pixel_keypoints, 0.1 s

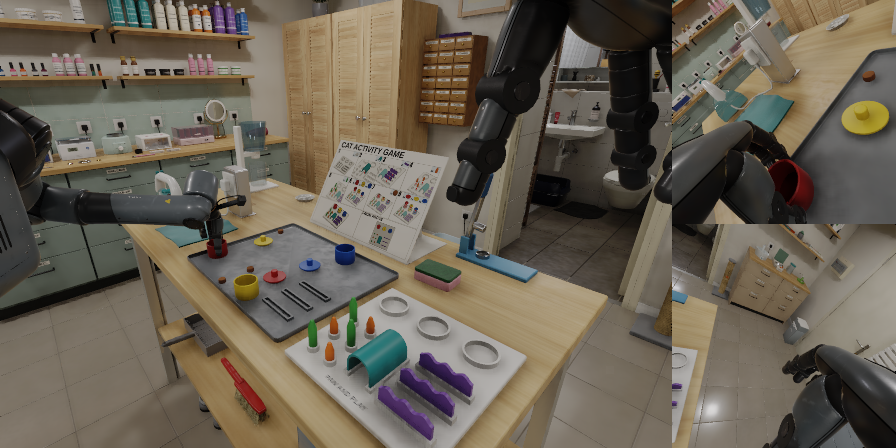R 133 -27 208, 1 93 37, 99 -6 11, 96, tips 17 -13 122, 29 106 123, 6 107 125, -18 107 121. L -331 59 996, 2 92 38, 36 35 -86, 49, tips 17 -14 123, 26 -79 124, 6 -79 124, -13 -40 67. Camera 1319, -1 -93 -38

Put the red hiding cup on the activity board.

R785098500632438500814424500 L375469500382535508380525492t504457487i498521496m500519494r500500497
